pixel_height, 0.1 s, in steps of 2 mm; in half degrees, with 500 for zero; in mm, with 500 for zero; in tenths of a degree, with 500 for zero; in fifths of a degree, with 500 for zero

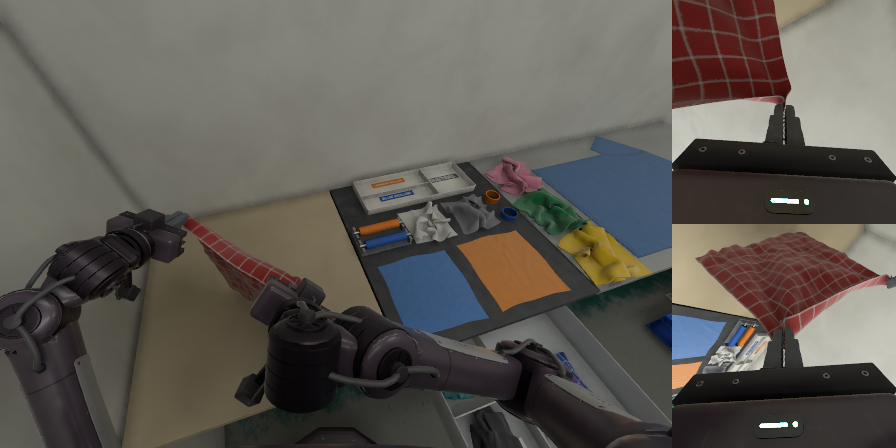R -71 425 221, -20 69 69, -81 -52 29, 2. L -323 428 391, 7 46 88, -94 -27 21, 2. Base. Head 0 49. Camera 1591, 0 75 66, 100 0 0

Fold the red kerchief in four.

R294296574499500494501 L183222572492500501501 B500500500
